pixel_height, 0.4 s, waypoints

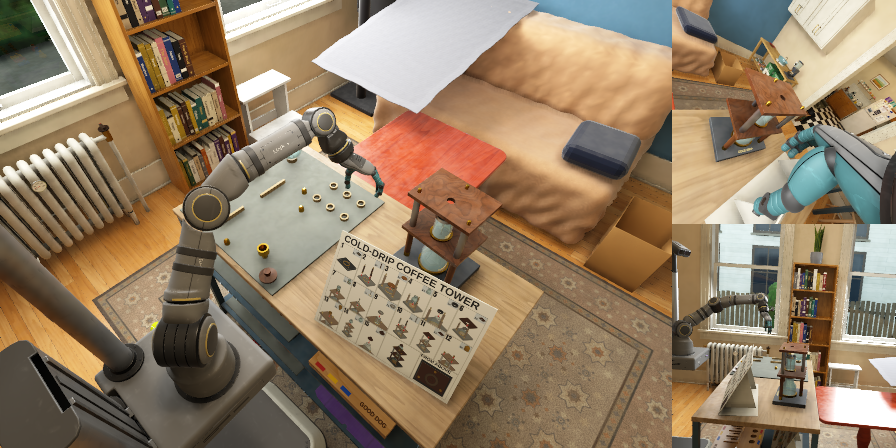R 59 706 738, 0 100 0, 96 1 -29, 66, tips 13 2 105, 17 80 105, 3 81 105. Base. Camera 1063, -1 75 66, 100 1 0

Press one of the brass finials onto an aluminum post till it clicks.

R341191282500467500477t500511500i500487500m500487500 B500500500
